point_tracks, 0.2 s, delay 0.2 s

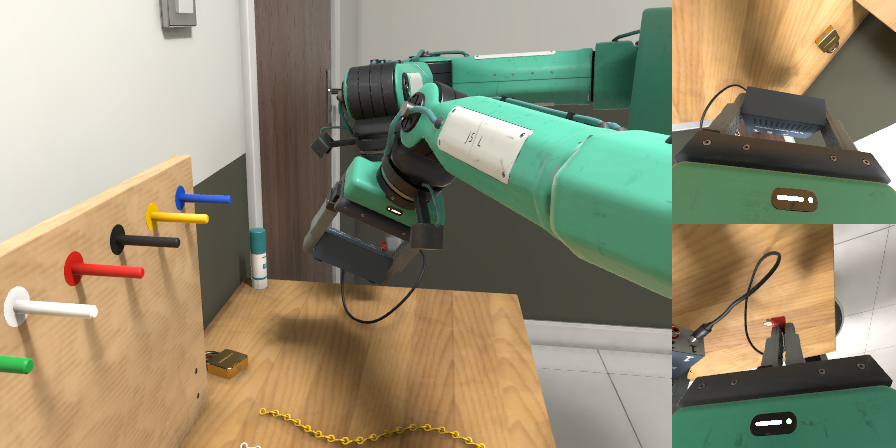R 83 24 903, 14 95 28, 26 -31 92, 5. L 16 38 758, -45 64 63, -89 -38 -24, 90. Camera 406, 0 -95 -30
0: (383.2, 156.4, 0.870)
1: (392.2, 242.8, 0.892)
2: (395.2, 237.0, 0.914)
10: (400.5, 186.7, 0.682)
11: (306.8, 237.5, 0.744)
12: (389.1, 272.0, 0.771)

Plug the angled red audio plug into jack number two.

0: (336.9, 131.3, 0.833)
1: (364.5, 218.2, 0.854)
2: (362.0, 215.0, 0.874)
10: (400.6, 186.6, 0.682)
11: (310.6, 239.0, 0.745)
12: (385.6, 270.4, 0.769)
